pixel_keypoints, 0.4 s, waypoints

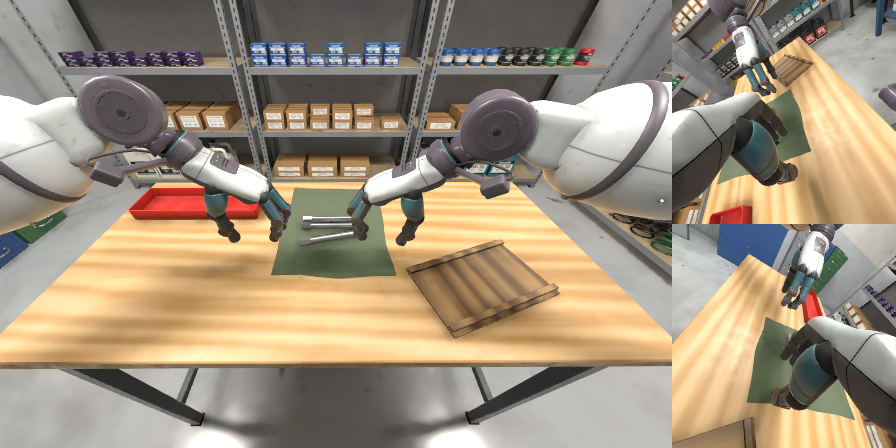R 93 20 477, -2 73 68, -97 -19 18, 56, tips 22 19 153, 30 96 154, 6 96 155. L -161 17 464, 0 74 68, -99 9 -10, 56, tips 21 -20 153, 30 -96 155, 6 -96 155. Base. Head 0 42. Camera 429, 0 -74 -67

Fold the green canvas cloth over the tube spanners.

R553469517564541524523538500t500500501i500500500 L439468551431538550467537534t500499500i500500500m500501500 B500500500
